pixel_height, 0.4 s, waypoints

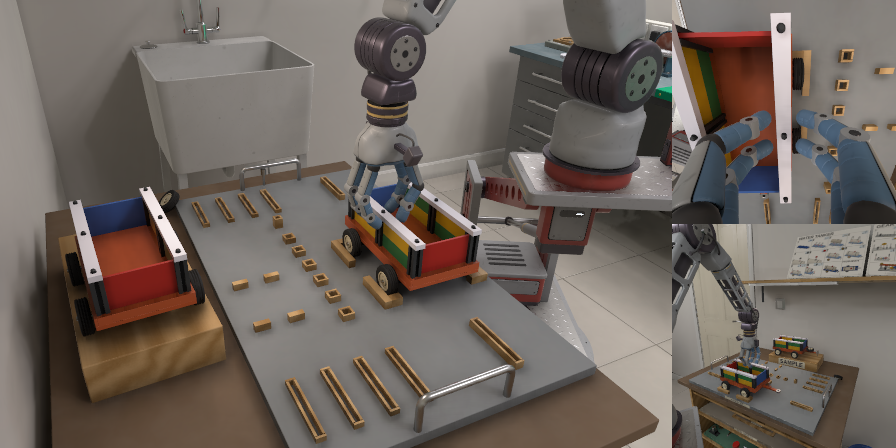R 78 417 793, 1 100 -1, -91 1 -42, 26, tips 18 -21 146, 18 21 147, -18 21 146, -18 -21 146. Base. Camera 546, 0 48 87, 100 -1 0

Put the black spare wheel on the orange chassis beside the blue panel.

R388162216501500500499t500499500i500499500m500500500r500500501
